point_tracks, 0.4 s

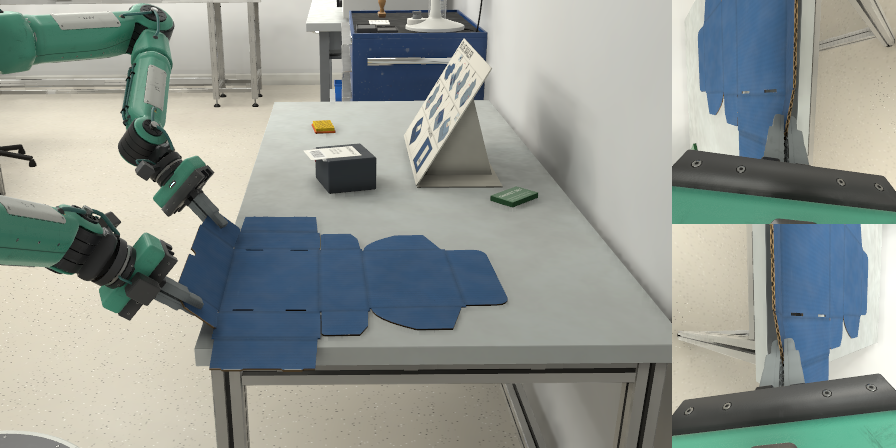R -211 117 1137, 68 46 57, 63 -76 -13, 2. L -217 -1 1432, 69 73 -6, -65 65 41, 2. Base. Camera 1349, -1 -93 -37
0: (122.4, 267.6, 1.069)
1: (186.2, 308.7, 1.139)
2: (195.4, 297.3, 1.136)
10: (173.5, 175.6, 1.439)
11: (213.8, 226.6, 1.436)
12: (220.9, 218.7, 1.427)
base: (0.000, 0.000, 0.000)

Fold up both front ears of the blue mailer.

0: (153.9, 237.6, 1.061)
1: (190.0, 298.3, 1.133)
2: (200.9, 289.6, 1.138)
10: (196.8, 155.1, 1.418)
11: (216.5, 218.2, 1.429)
12: (224.1, 215.2, 1.417)
